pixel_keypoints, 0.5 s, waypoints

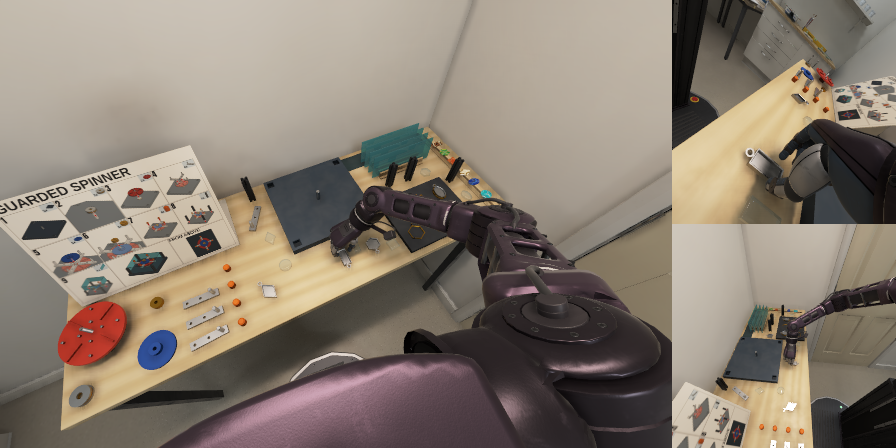R 21 78 748, 0 53 85, -91 35 -22, 16, tips 13 20 105, 13 59 106, 5 36 63, -8 34 56, -18 33 50. Base. Camera 1552, 0 -53 -85

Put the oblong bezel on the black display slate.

R508516512512544509503550512t500500500i499500500m500500500r500500500l500500500
